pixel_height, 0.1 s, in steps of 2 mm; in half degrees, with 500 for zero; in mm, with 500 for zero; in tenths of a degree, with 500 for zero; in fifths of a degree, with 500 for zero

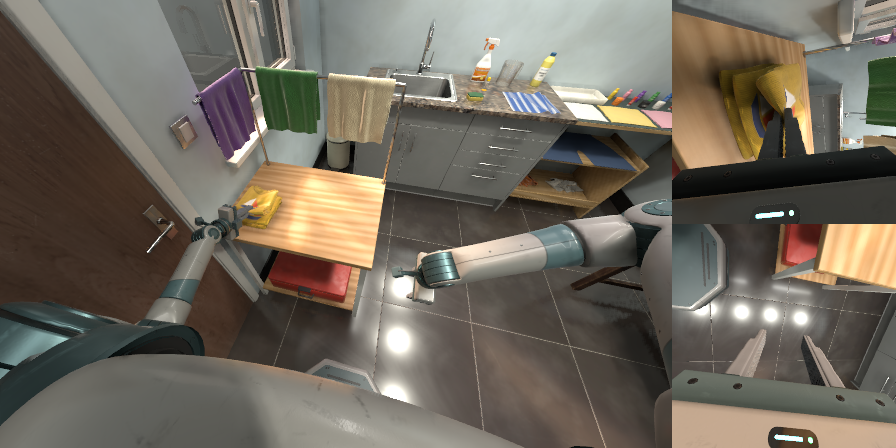R 251 709 293, 6 97 25, 22 -26 94, 60. L -380 737 655, 22 43 87, 11 -90 42, 5. Base. Head 14 52. Camera 1619, 0 79 61, 100 0 0

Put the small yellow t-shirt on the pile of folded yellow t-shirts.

R411284455 L248212434507500498495 B500500500 E501500
